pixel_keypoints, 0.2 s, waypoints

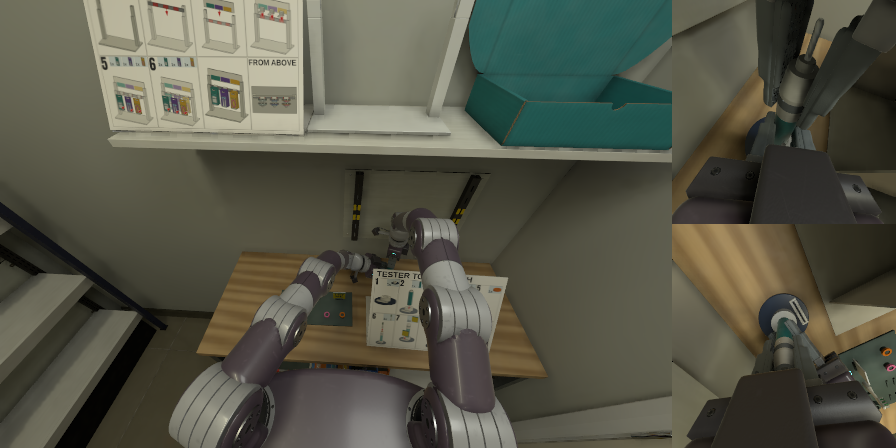R 229 156 916, 1 73 68, -38 63 -68, 26. L 228 196 954, 88 26 40, 13 67 -73, 25. Base. Camera 1739, 0 -71 -70

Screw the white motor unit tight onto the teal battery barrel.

R560525500555547506553564495 L529559500553570510552565491 B501500500
